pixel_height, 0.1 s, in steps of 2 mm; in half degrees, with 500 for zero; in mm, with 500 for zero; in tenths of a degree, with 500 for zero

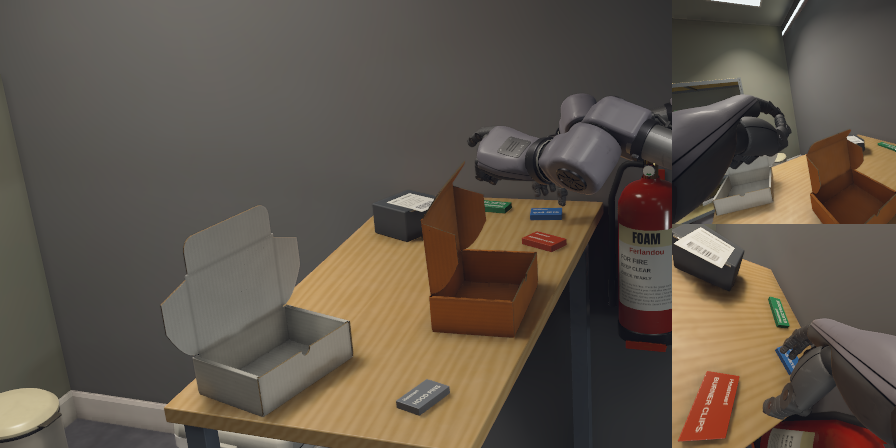R 400 727 2076, 0 100 -2, -32 2 95, 72, tips 15 4 124, 24 90 125, 5 90 125, -15 91 122, -36 87 110. L 204 463 1453, -10 68 73, 70 57 -43, 0, tips 32 -78 94, 27 -111 121, 5 -40 64, -11 -37 59, -27 -36 54. Base. Camera 1665, -4 34 94, 99 11 0

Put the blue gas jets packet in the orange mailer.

R549191468501518500501t500500500i500500500m500499500r500499500l500503499 L500170601t500500500i500500500m500500500r500500500l500500500 B500500500
